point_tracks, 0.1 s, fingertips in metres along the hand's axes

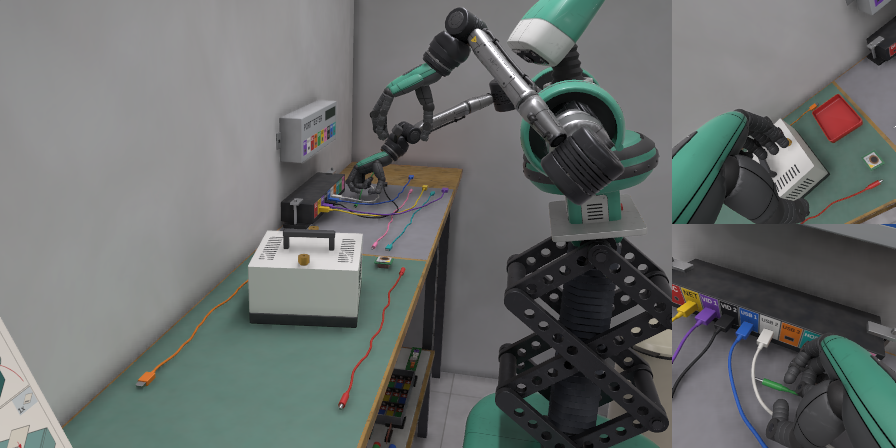R 79 -79 1932, -11 98 -16, -98 -8 20, 9, tips 17 30 106, 18 64 107, 6 43 74, -10 40 66, -21 39 60. L 130 -173 1309, -1 95 30, 97 9 -24, 61, tips 15 -9 125, 21 -85 126, 4 -85 125, -12 -86 122, -27 -87 110. Base. Camera 538, 1 -95 -30
0: (367.6, 153.4, 1.951)
1: (368.2, 195.2, 1.929)
2: (358.0, 194.4, 1.935)
3 thumb: (0.017, 0.030, 0.106)
4 index: (0.018, 0.064, 0.107)
5 middle: (0.006, 0.043, 0.074)
6 ring: (-0.010, 0.040, 0.066)
7 little: (-0.021, 0.039, 0.060)
10: (406.0, 67.3, 1.273)
11: (424.7, 133.0, 1.299)
12: (382.6, 130.7, 1.319)
13 thumb: (0.015, -0.009, 0.125)
14 index: (0.021, -0.085, 0.126)
15 middle: (0.004, -0.085, 0.125)
16 ring: (-0.012, -0.086, 0.122)
17 little: (-0.027, -0.087, 0.110)
base: (0.000, 0.000, 0.000)

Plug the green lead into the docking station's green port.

0: (365.2, 155.7, 1.951)
1: (366.0, 197.5, 1.929)
2: (355.8, 196.8, 1.935)
3 thumb: (0.018, 0.029, 0.106)
4 index: (0.018, 0.064, 0.108)
5 middle: (0.006, 0.043, 0.075)
6 ring: (-0.010, 0.040, 0.067)
10: (406.1, 67.3, 1.273)
11: (424.8, 133.1, 1.299)
12: (382.6, 130.7, 1.319)
14 index: (0.021, -0.084, 0.126)
15 middle: (0.004, -0.084, 0.125)
